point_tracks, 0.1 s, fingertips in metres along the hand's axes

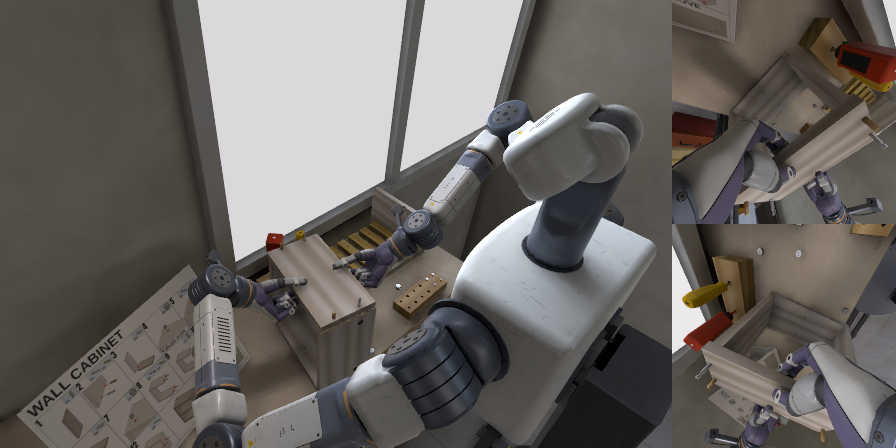R 5 109 1087, -97 13 -20, -3 76 64, 10, tips 15 35 124, 24 60 126, 6 61 125, -10 41 57, -22 41 51. L -79 144 1045, 90 -26 36, 4 -76 -65, 10, tips 15 -33 125, 23 -58 125, 7 -58 125, -9 -41 57, -22 -41 52. Base. Camera 1031, 4 -77 -64
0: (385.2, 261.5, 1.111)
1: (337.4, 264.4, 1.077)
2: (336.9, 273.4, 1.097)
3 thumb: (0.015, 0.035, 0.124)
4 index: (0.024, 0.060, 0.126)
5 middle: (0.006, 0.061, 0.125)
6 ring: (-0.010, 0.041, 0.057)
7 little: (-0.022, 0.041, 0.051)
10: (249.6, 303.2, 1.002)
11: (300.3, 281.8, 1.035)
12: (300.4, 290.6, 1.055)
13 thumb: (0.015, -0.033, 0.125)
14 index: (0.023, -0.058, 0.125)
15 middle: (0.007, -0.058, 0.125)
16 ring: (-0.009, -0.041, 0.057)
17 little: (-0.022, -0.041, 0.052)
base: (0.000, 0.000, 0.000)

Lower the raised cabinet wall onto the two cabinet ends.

0: (386.0, 255.3, 1.099)
1: (337.8, 259.4, 1.066)
2: (337.3, 265.2, 1.080)
3 thumb: (0.018, 0.059, 0.113)
4 index: (0.022, 0.045, 0.121)
5 middle: (0.005, 0.049, 0.119)
7 little: (-0.021, 0.041, 0.051)
10: (248.8, 296.8, 0.989)
11: (300.3, 277.1, 1.025)
12: (300.2, 282.9, 1.038)
13 thumb: (0.018, -0.060, 0.113)
14 index: (0.021, -0.047, 0.121)
15 middle: (0.006, -0.045, 0.119)
16 ring: (-0.010, -0.042, 0.056)
17 little: (-0.021, -0.041, 0.052)
